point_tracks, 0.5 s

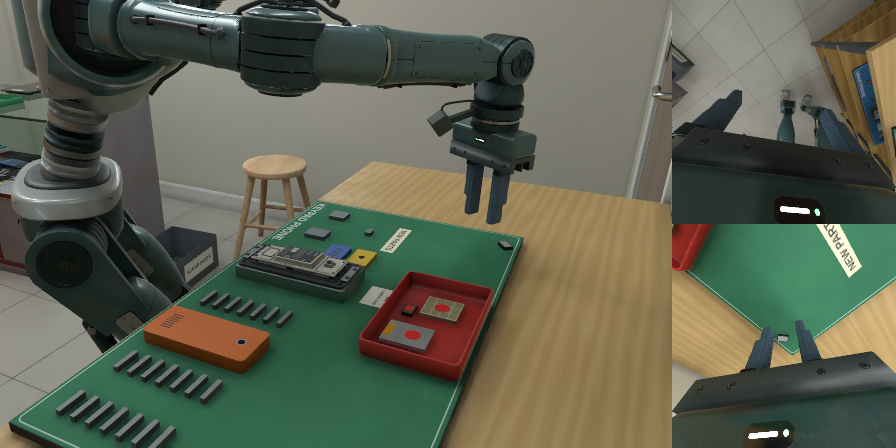R 210 -20 815, -2 91 41, -54 -35 76, 32. L -79 -386 1351, -1 92 40, 33 38 -86, 110. Base. Camera 383, 1 -92 -40
0: (493.1, 126.7, 0.766)
1: (495.8, 215.2, 0.795)
2: (468.9, 203.1, 0.835)
10: (301.1, 6.5, 1.303)
11: (309.9, 64.3, 1.295)
12: (294.4, 57.0, 1.407)
base: (0.000, 0.000, 0.000)

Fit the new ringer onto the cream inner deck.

0: (517.1, 152.9, 0.797)
1: (514.6, 238.4, 0.821)
2: (498.0, 224.2, 0.868)
10: (301.0, 6.5, 1.303)
11: (309.9, 64.3, 1.295)
12: (294.4, 57.1, 1.407)
